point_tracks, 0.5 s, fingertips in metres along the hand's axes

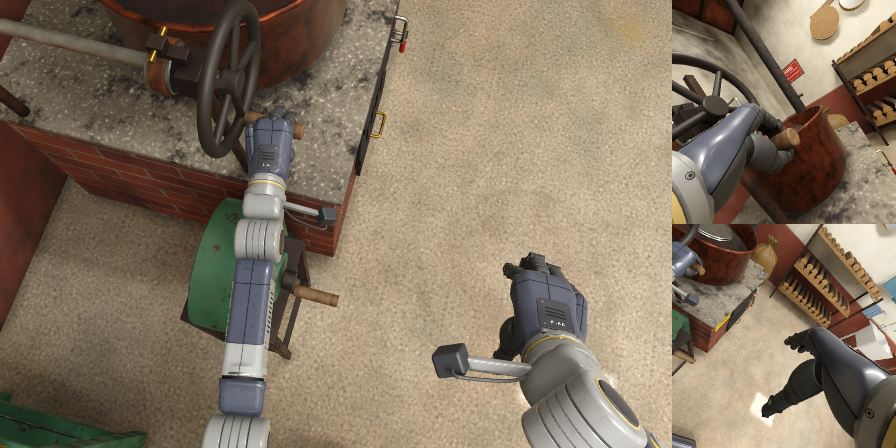R 201 109 665, -1 29 96, 26 -92 29, 96, tips 15 -12 123, 21 106 124, 4 106 125, -13 107 122, -28 104 102. L -84 -177 981, 8 -52 85, -2 85 52, 0, tips 16 -36 123, 23 -46 122, 5 -43 121, -10 -43 53, -22 -42 51. Camera 1906, 1 -29 -96
0: (542.6, 298.6, 0.550)
1: (496.9, 364.5, 0.649)
2: (513.7, 268.8, 0.682)
3 thumb: (0.015, -0.012, 0.123)
4 index: (0.021, 0.106, 0.124)
5 middle: (0.004, 0.106, 0.125)
6 ring: (-0.013, 0.107, 0.122)
7 little: (-0.028, 0.104, 0.102)
10: (275.1, 149.1, 0.879)
11: (287.0, 126.4, 0.987)
12: (286.7, 115.5, 0.976)
13 thumb: (0.016, -0.036, 0.123)
14 index: (0.023, -0.046, 0.122)
15 middle: (0.005, -0.043, 0.121)
16 ring: (-0.010, -0.043, 0.053)
17 little: (-0.022, -0.042, 0.051)

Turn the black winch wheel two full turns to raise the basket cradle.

0: (541.9, 298.6, 0.550)
1: (496.4, 364.5, 0.649)
2: (513.1, 268.7, 0.682)
10: (274.8, 145.8, 0.879)
11: (289.3, 125.0, 0.987)
12: (288.9, 114.0, 0.977)
13 thumb: (0.020, -0.068, 0.108)
14 index: (0.020, -0.037, 0.118)
15 middle: (0.004, -0.035, 0.116)
16 ring: (-0.010, -0.043, 0.056)
